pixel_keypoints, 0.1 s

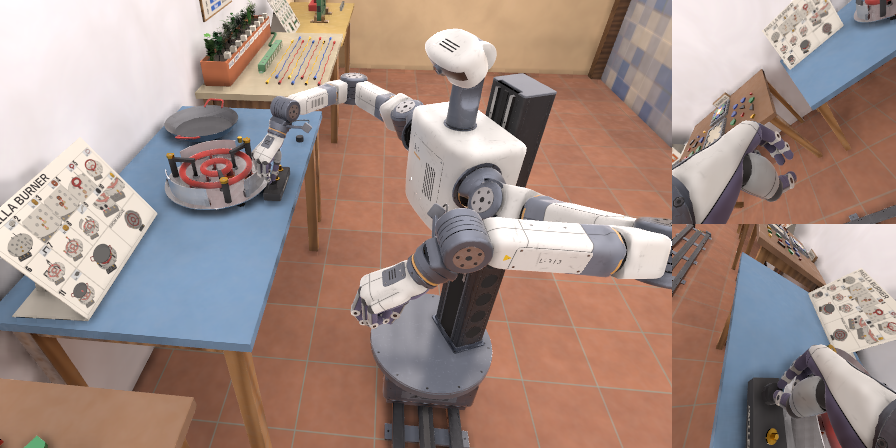R -207 -146 1375, -1 78 62, -59 50 -63, 0, tips 15 39 124, 16 58 126, 6 43 75, -10 40 66, -21 39 60. L 77 162 746, 0 78 63, 100 3 -3, 16, tips 15 -31 124, 24 -62 125, 6 -62 125, -10 -40 66, -21 -39 59. Base. Camera 819, -1 -78 -63

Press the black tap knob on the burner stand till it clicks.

R432382502437430501433434501t500499501i500499500r500500500l500500500 L547565501551638501533638501t500500500i501500500m500500500r500500500l500500500 B500500500
